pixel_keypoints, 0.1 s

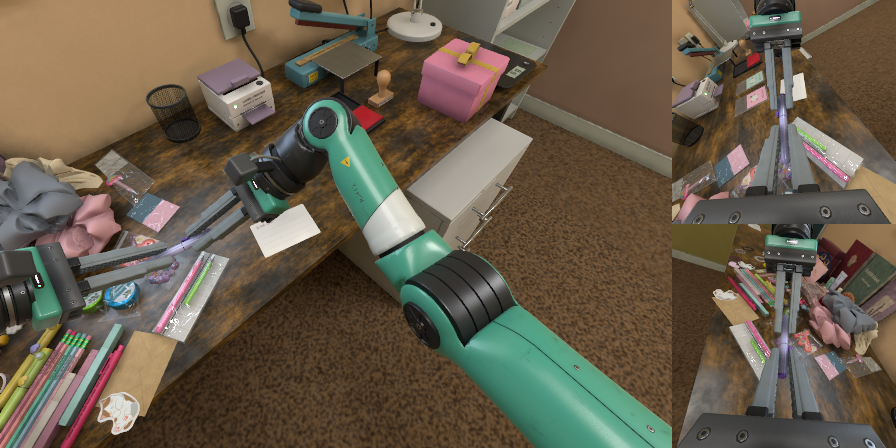R -196 18 454, -79 54 29, -51 -84 19, 13. L -243 45 436, 58 -18 80, 52 83 -19, 11. Base. Camera 466, 0 -57 -82

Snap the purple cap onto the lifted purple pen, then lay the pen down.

R413456495355537489350519484 L227582518339549511333531506 B500500500
